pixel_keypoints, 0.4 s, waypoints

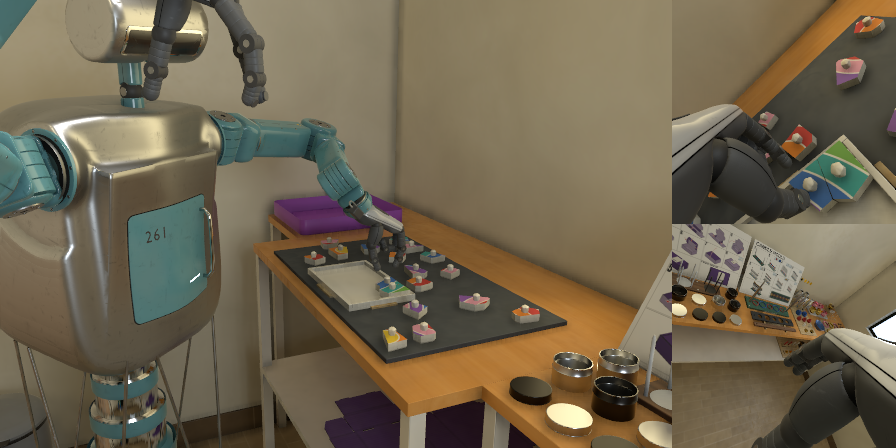R -125 -125 544, 0 96 26, 91 11 -40, 96, tips 15 -12 123, 21 106 124, 4 106 125. L 110 86 1286, 2 96 27, -91 13 -39, 16, tips 15 -25 125, 15 -69 126, 6 -43 71. Base. Camera 496, 0 -97 -26

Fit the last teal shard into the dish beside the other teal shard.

R357113500 L550429485541512484558508486t500499500i500500500m500500503
